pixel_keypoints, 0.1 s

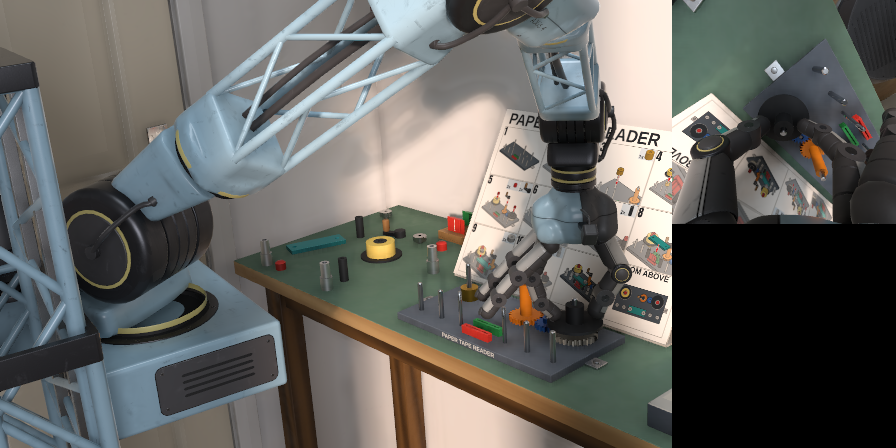R 337 114 1323, 9 94 32, -99 6 9, 36, tips 0 -31 176, 30 124 157, 0 29 178, -30 124 157. Base. Camera 621, -9 -94 -32

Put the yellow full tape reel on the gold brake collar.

R733483500756602500711605500t500495500i500501499m500505500r500500500 B500500500
